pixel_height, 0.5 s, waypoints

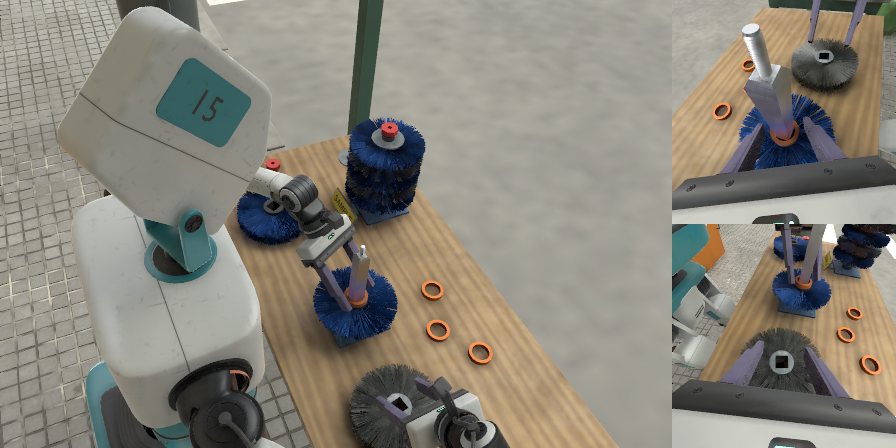R 178 977 451, -32 70 63, 89 0 46, 75. L 100 985 685, 51 76 -40, -62 0 -79, 72. Base. Camera 1078, 4 74 67, 100 -6 0

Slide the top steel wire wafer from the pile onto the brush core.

R398401067500500500500 L339271118500500500500
